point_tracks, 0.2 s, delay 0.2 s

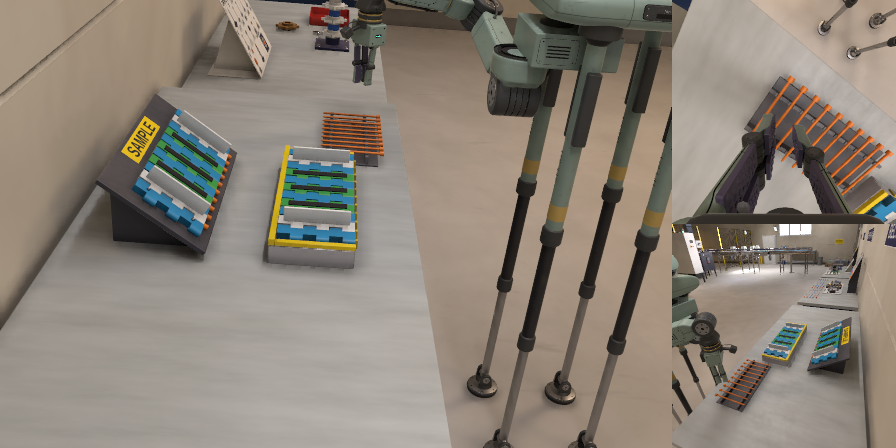R 75 -390 2082, -7 88 47, 57 42 -71, 19. Base. Camera 769, 7 -88 -47
0: (367.6, 31.2, 2.026)
1: (359.1, 74.0, 2.096)
2: (367.8, 78.3, 2.068)
base: (0.000, 0.000, 0.000)

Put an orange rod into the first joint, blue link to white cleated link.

0: (365.9, 42.4, 1.982)
1: (354.7, 86.8, 2.043)
2: (368.8, 89.4, 2.032)
